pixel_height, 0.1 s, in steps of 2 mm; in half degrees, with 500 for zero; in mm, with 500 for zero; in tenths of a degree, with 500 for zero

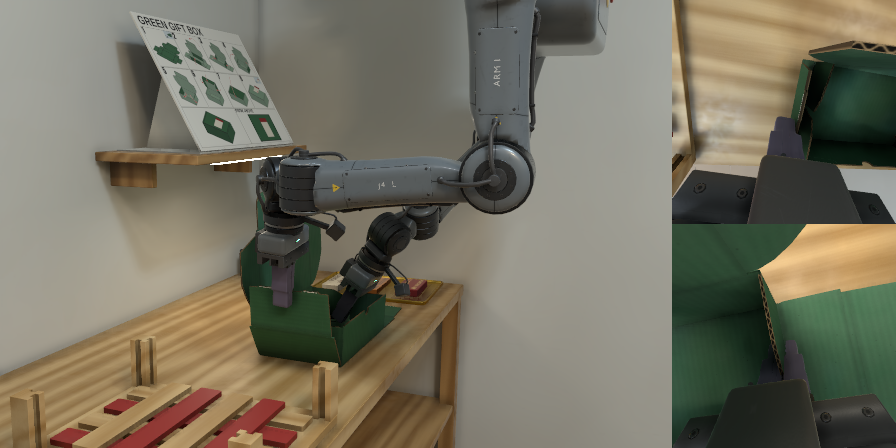R 15 420 1423, -46 87 19, 39 1 92, 6. L -87 311 1140, -3 99 13, 39 -11 92, 0. Base. Camera 1241, 0 16 99, 100 -1 0

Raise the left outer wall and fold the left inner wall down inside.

R340315408501500500494 L290289469491499504500 B500500500
